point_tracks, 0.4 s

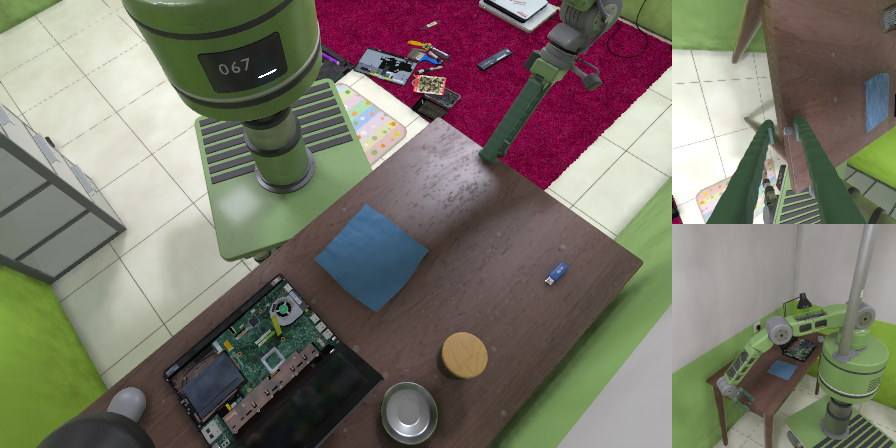R 380 -177 943, -29 70 65, -68 33 -65, 39. Camera 803, -9 -44 -89
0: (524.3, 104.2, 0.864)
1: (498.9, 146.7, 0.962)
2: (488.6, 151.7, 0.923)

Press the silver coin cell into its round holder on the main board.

0: (523.5, 104.6, 0.858)
1: (496.5, 148.1, 0.950)
2: (489.3, 151.5, 0.924)
